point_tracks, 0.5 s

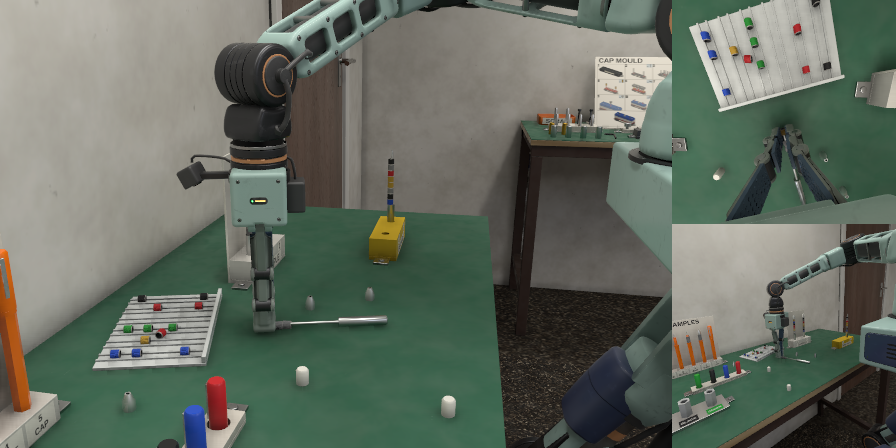R -87 107 746, 0 96 30, -9 -29 95, 8. Base. Camera 340, 0 -96 -29
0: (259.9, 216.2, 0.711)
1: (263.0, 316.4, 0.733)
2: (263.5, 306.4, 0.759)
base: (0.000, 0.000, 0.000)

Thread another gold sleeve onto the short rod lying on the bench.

0: (272.6, 215.9, 0.712)
1: (275.5, 318.8, 0.727)
2: (275.7, 303.5, 0.768)
